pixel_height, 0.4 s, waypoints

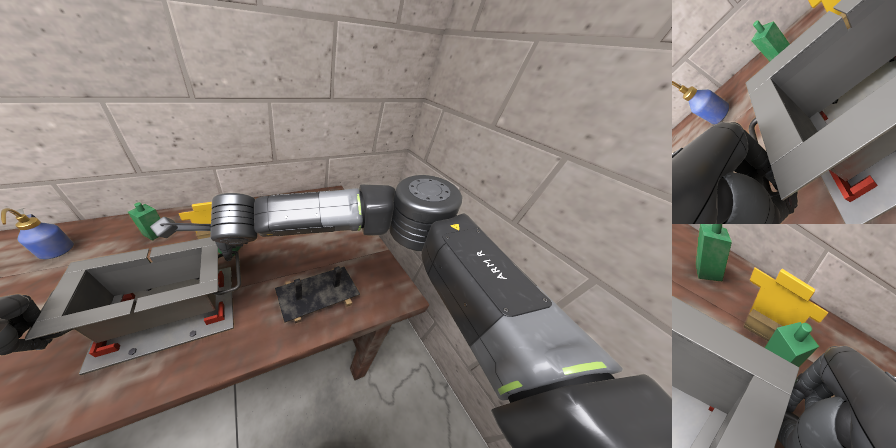R -226 433 363, -16 99 -6, -36 0 93, 0, tips 16 44 121, 17 50 123, 7 45 62, -10 43 56, -22 42 51. L -465 436 158, 0 100 0, 36 0 -93, 0, tips 14 -44 123, 17 -51 125, 6 -45 62, -10 -43 56, -22 -42 51. Base. Camera 525, 5 65 76, 100 -8 0

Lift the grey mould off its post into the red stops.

R229259076500500500500t506528484i507471481m500499501r500500500l500500500 L048344074500500500500t507465478i507533479m500501501r500501500l501500500 B500500500
